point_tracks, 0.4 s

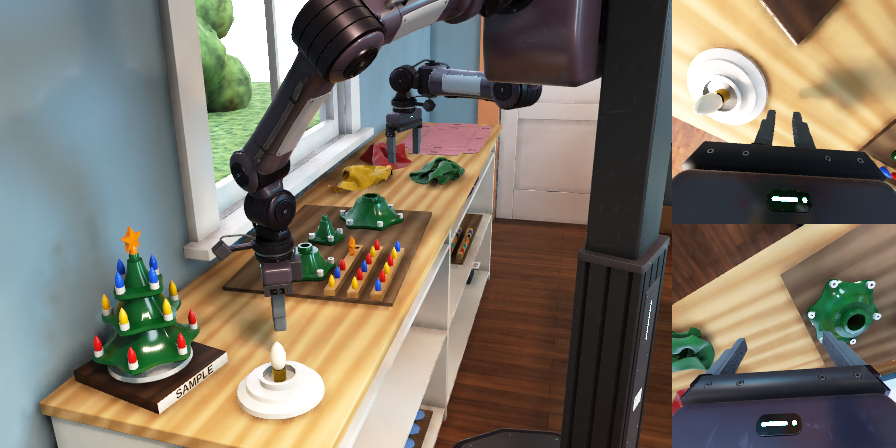R 192 -198 1811, 5 93 35, -64 30 -71, 110. L -99 166 1124, 4 93 36, -17 -34 92, 24. Base. Camera 626, -4 -94 -35
0: (403.1, 110.1, 1.768)
1: (416.2, 147.6, 1.857)
2: (390.0, 157.9, 1.765)
10: (273.2, 255.2, 1.081)
11: (277.2, 312.2, 1.144)
12: (279.4, 324.3, 1.103)
base: (0.000, 0.000, 0.000)

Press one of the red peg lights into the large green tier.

0: (403.5, 110.5, 1.773)
1: (416.6, 148.0, 1.861)
2: (390.4, 158.1, 1.769)
10: (274.1, 253.3, 1.084)
11: (278.0, 310.4, 1.147)
12: (280.2, 322.4, 1.106)
base: (0.024, -0.066, 0.000)
